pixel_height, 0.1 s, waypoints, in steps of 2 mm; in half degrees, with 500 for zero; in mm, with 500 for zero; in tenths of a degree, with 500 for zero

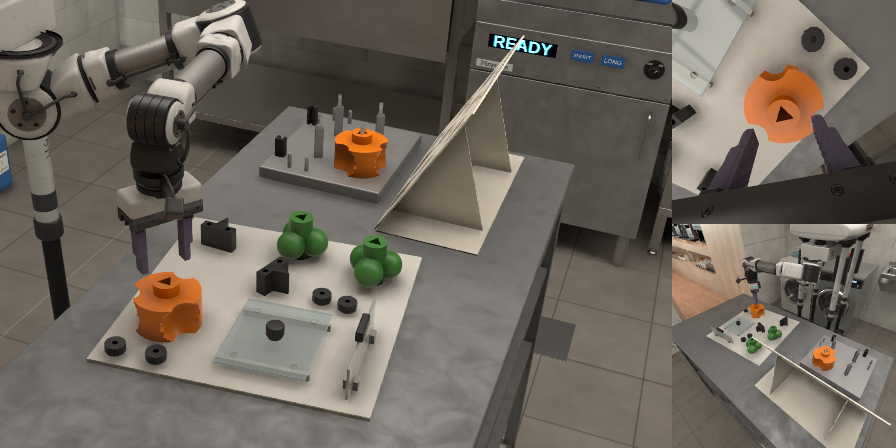R -216 758 1140, 0 100 2, -81 1 -59, 57. Base. Camera 1760, 3 52 86, 100 -5 0

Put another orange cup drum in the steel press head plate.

R162263496499500500503 B500500500
